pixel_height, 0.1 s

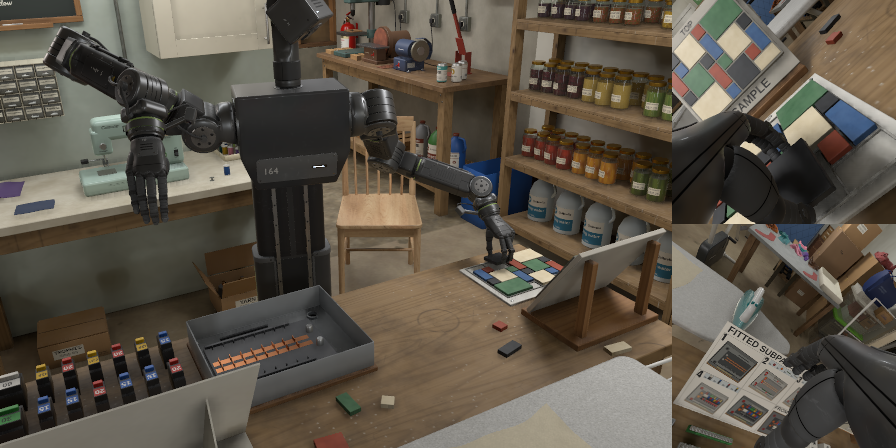R -308 376 944, 0 100 0, 22 0 -98, 81, tips 13 -10 103, 18 89 104, 3 90 105, -11 90 102, -24 88 86. L 441 795 1532, 5 99 -12, -43 13 89, 52, tips 13 -7 105, 20 -71 105, 5 -71 105, -8 -36 47, -18 -35 43. Base. Camera 837, -1 41 91, 100 3 0

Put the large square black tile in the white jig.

R161205461500500500500 L497256040500500500485t501485499i499508500m500507499r500500500l500500500 B500500500
